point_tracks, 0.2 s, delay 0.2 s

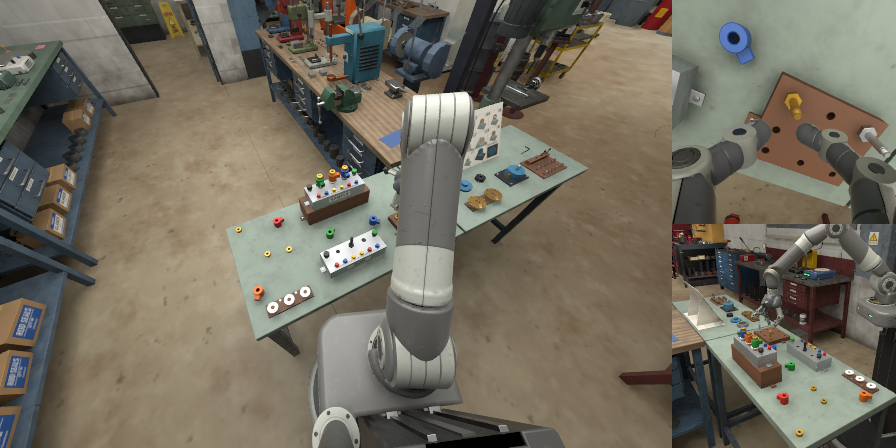R 275 -90 963, 3 57 82, 64 -64 42, 22, tips 0 -24 176, 30 124 157, 0 22 178, -30 124 157. Base. Camera 866, 0 -59 -81
0: (405.4, 182.1, 0.864)
1: (396.5, 205.1, 0.954)
2: (401.6, 199.2, 0.972)
3: (0.000, -0.024, 0.176)
4: (0.030, 0.124, 0.157)
5: (0.000, 0.022, 0.178)
6: (-0.030, 0.124, 0.157)
base: (0.000, 0.000, 0.000)

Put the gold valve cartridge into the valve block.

0: (405.6, 190.2, 0.915)
1: (397.8, 211.6, 1.004)
2: (400.8, 204.9, 1.025)
